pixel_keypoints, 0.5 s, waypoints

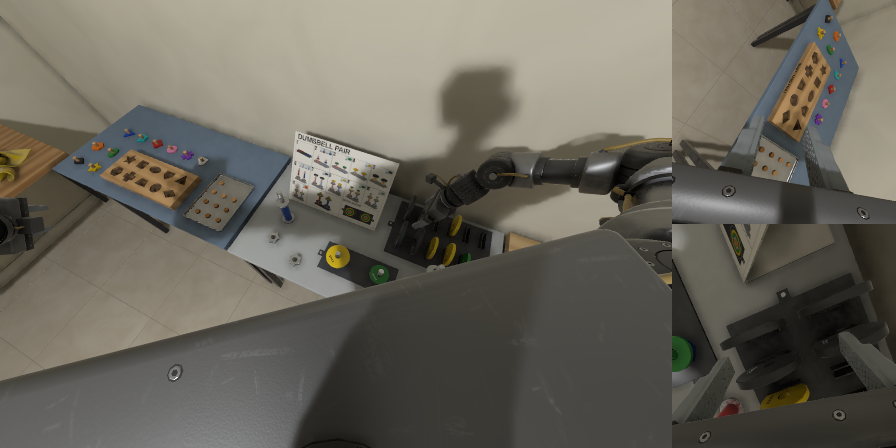R 310 -37 799, -25 30 92, 56 -73 39, 107. L -708 -12 537, -43 -16 89, 6 -99 -15, 40. Base. Head -14 62. Camera 861, 0 -47 -88

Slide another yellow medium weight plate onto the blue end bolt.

R634461604622511577627472578 L160504500 B500500500
